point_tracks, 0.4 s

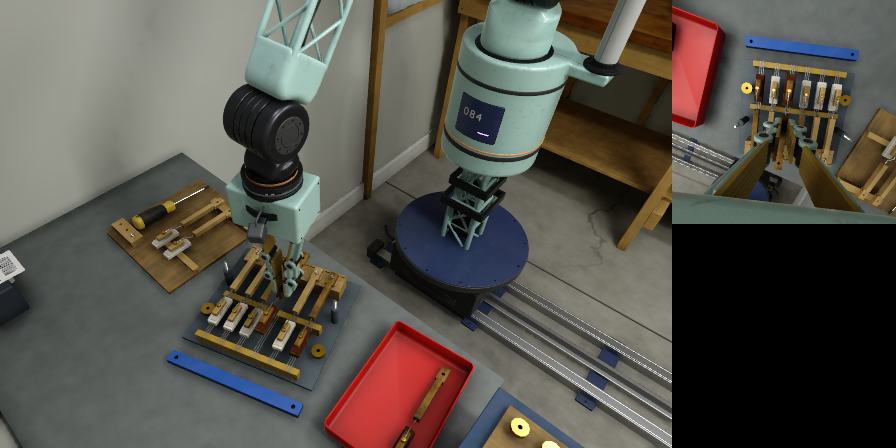R -96 105 848, -1 70 71, -92 -29 27, 10. Base. Camera 785, 1 -70 -72
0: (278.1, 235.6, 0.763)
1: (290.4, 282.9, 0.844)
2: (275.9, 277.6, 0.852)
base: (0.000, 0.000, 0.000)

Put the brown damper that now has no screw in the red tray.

0: (318.1, 253.6, 0.708)
1: (324.4, 301.4, 0.790)
2: (314.2, 296.9, 0.797)
